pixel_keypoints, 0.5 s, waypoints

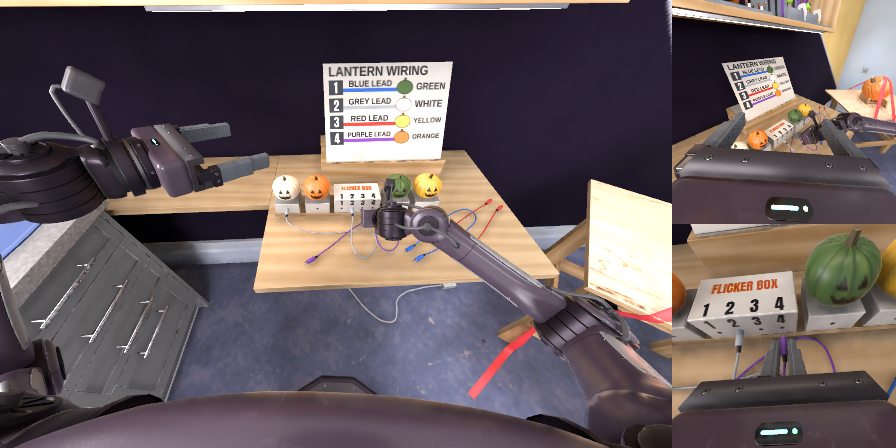R 123 -30 703, -2 -13 99, 100 -2 2, 11. L -152 -126 355, 70 -40 59, 70 57 -44, 110. Base. Camera 567, 0 -65 -76

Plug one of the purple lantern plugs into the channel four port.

R546483519534479516540478516 B500500500
